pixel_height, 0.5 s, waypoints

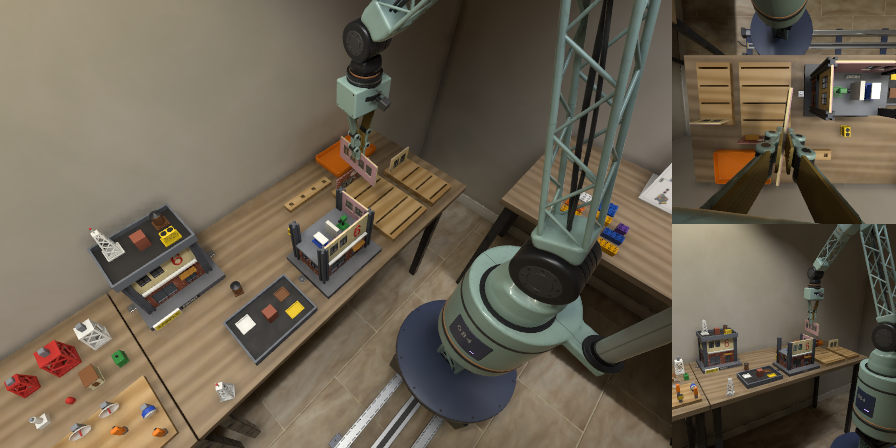R 75 686 790, 0 100 1, -80 1 -60, 5. Base. Camera 930, 1 80 60, 100 -1 0

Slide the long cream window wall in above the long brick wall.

R342157278498400500495
